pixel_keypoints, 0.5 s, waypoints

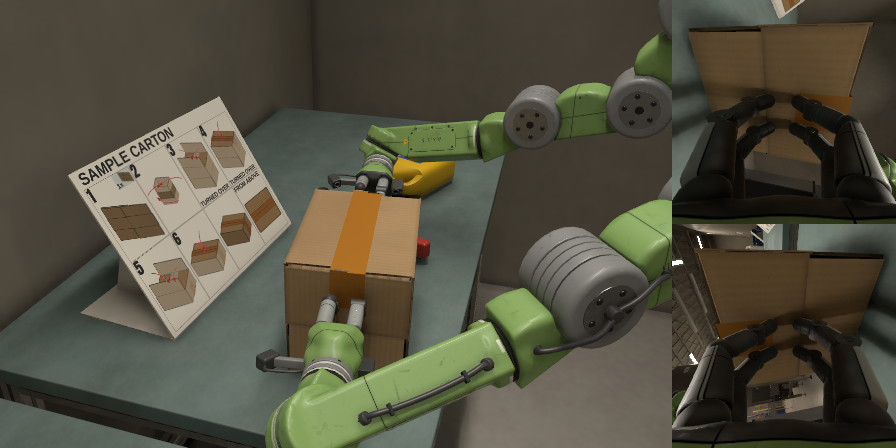R 54 2 1119, -16 63 -76, 1 77 64, 16, tips 18 -14 145, 18 18 147, -18 18 147, -18 -16 146. L 13 133 876, 14 -29 95, 5 -95 -30, 17, tips 18 15 145, 18 -18 147, -18 -18 147, -18 14 145. Base. Camera 651, -1 -88 -47

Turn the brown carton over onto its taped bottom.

R540423487536457477525486479t500492504i500500500m500500500r500497501 L500683486516587479504624486t500505502i500499500m500500500r500508503 B500500500
